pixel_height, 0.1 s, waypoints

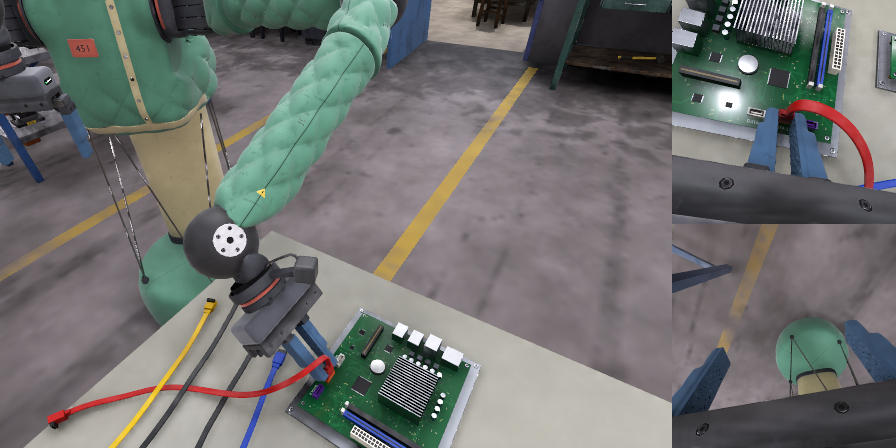R -463 285 535, 0 100 0, -99 0 -12, 110. L -33 471 274, 55 76 -34, -53 0 -85, 13. Camera 505, -2 64 77, 100 3 0

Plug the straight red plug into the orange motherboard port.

R044151220500500500500 L321364034500500500520
